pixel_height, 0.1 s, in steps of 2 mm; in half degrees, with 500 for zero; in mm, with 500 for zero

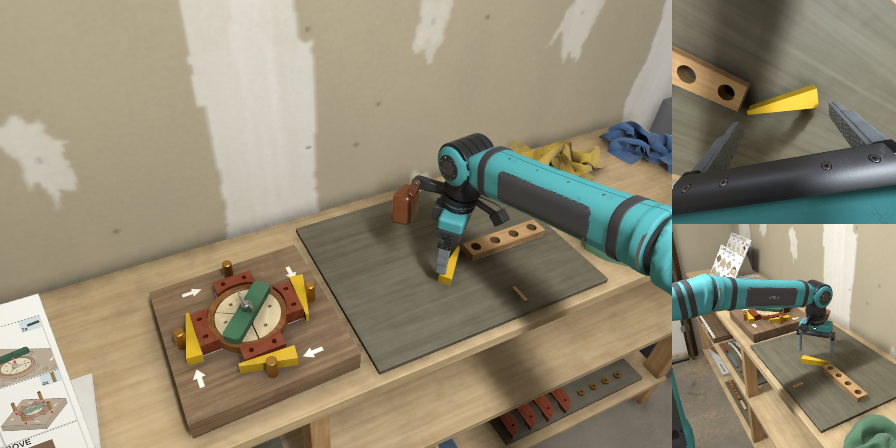R 230 783 798, -1 100 0, -43 0 -91, 110. Camera 1710, -1 67 75, 100 1 0

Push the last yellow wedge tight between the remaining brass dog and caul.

R450248463500500500500
